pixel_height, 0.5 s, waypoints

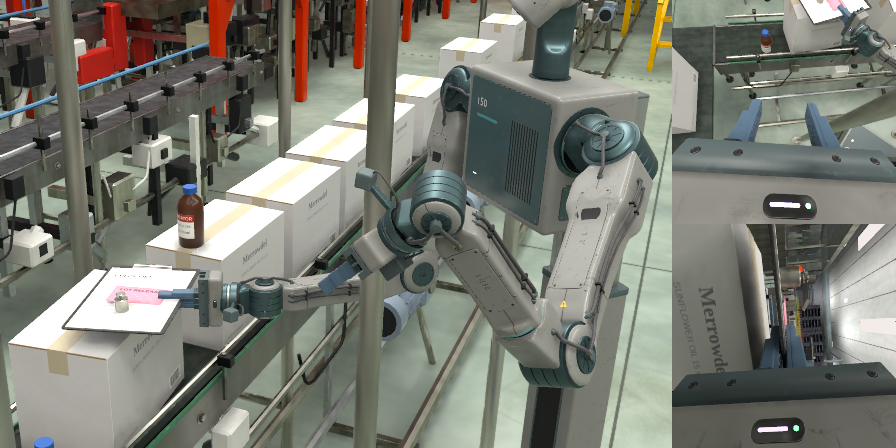R -332 867 1646, -100 0 -4, 0 -100 0, 5. L 21 568 1157, -60 71 37, 53 1 84, 51. Camera 1178, 1 39 92, 100 -3 0

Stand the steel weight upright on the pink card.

R151253467499454502495 L329280601
